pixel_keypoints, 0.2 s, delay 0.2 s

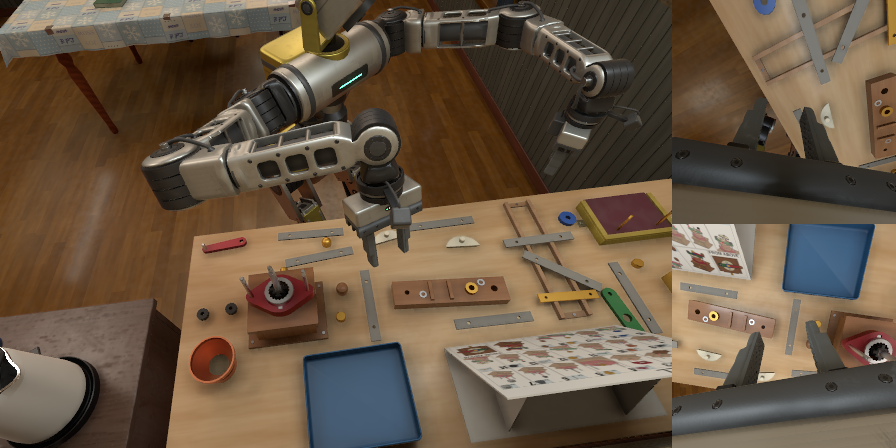R 87 46 603, 17 77 62, -89 39 -24, 48. L 490 -139 810, 4 57 82, -52 71 -47, 39. Base. Camera 827, -4 -57 -82

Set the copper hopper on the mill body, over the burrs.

R544452502568528501533551502 L742343500712419500718395500 B533496358
